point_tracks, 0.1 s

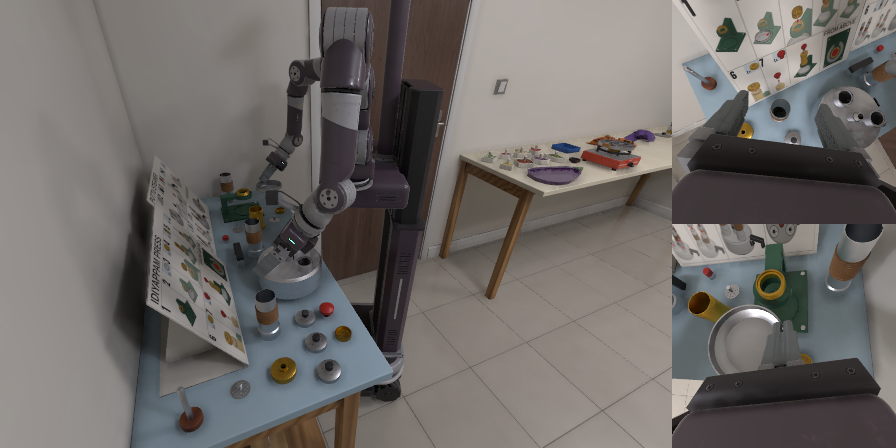R -319 -198 1401, -60 80 3, -54 -44 72, 2. L -148 74 717, -66 58 47, 20 -47 86, 94. Base. Camera 690, 2 -86 -52
0: (278.8, 156.1, 1.397)
1: (263.5, 178.9, 1.393)
2: (261.6, 177.2, 1.409)
10: (302.1, 224.9, 0.660)
11: (278.4, 242.5, 0.766)
12: (259.0, 270.8, 0.668)
base: (0.000, 0.000, 0.000)

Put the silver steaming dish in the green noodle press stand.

0: (277.8, 154.4, 1.408)
1: (261.8, 176.5, 1.409)
2: (260.5, 175.0, 1.424)
10: (302.1, 224.8, 0.660)
11: (278.4, 242.5, 0.766)
12: (259.0, 270.8, 0.668)
